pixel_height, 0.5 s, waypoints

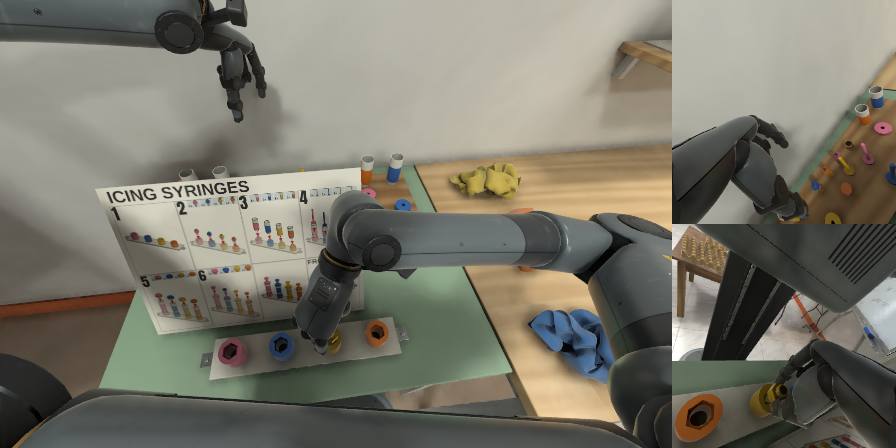R -14 461 119, 1 100 -1, -57 -1 -82, 9, tips 16 28 124, 25 61 125, 6 45 64, -14 43 56. L -164 223 467, -1 100 0, -17 0 -99, 51, tips 17 1 124, 27 -89 125, 6 -44 75, -13 -41 67. Base. Camera 538, 0 79 62, 100 0 0

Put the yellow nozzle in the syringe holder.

R327334059500499500491t503508498i500492497m500500500r500500500 L260108277499557500474t500481500i499515500m500500500r500500500 B500500500
